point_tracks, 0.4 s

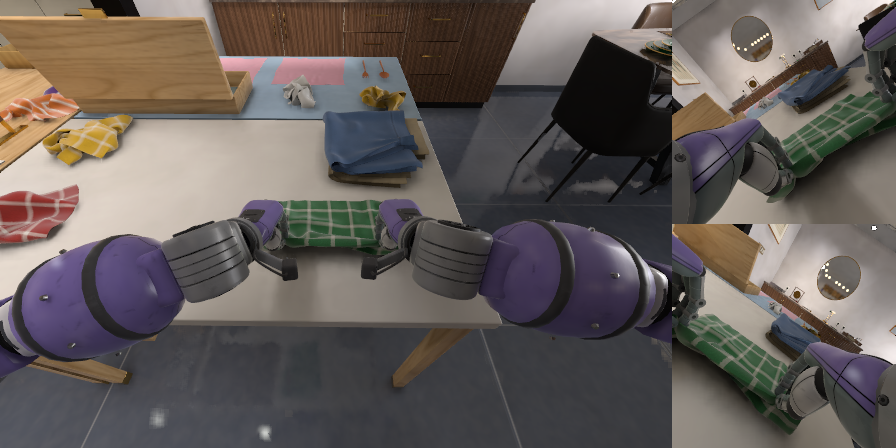R 90 29 495, -5 44 89, -6 -90 44, 0, tips 15 43 122, 22 55 125, 4 54 125, -12 51 121. L -107 30 496, 5 44 90, -5 90 -44, 0, tips 17 -44 122, 22 -58 125, 4 -56 124, -12 -53 122. Base. Head 0 50. Camera 1248, 0 -64 -77
0: (399.4, 206.8, 0.388)
1: (383.1, 243.1, 0.491)
2: (381.6, 233.5, 0.500)
3: (0.015, 0.043, 0.122)
4: (0.022, 0.055, 0.125)
5: (0.004, 0.054, 0.125)
6: (-0.012, 0.051, 0.121)
10: (259.8, 207.7, 0.388)
11: (278.4, 243.6, 0.491)
12: (279.9, 233.9, 0.500)
13: (0.017, -0.044, 0.122)
14: (0.022, -0.058, 0.125)
15: (0.004, -0.056, 0.124)
16: (-0.012, -0.053, 0.122)
base: (0.000, 0.000, 0.000)
head: (-0.002, 0.872)

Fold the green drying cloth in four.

0: (399.8, 229.9, 0.384)
1: (383.3, 261.8, 0.487)
2: (381.8, 251.7, 0.496)
3: (0.017, 0.055, 0.117)
4: (0.021, 0.046, 0.122)
5: (0.005, 0.052, 0.123)
6: (-0.012, 0.052, 0.121)
10: (259.1, 230.6, 0.384)
11: (277.9, 262.0, 0.487)
12: (279.4, 251.9, 0.496)
13: (0.017, -0.053, 0.118)
14: (0.021, -0.050, 0.122)
15: (0.004, -0.054, 0.123)
16: (-0.013, -0.053, 0.122)
head: (0.000, 0.869)
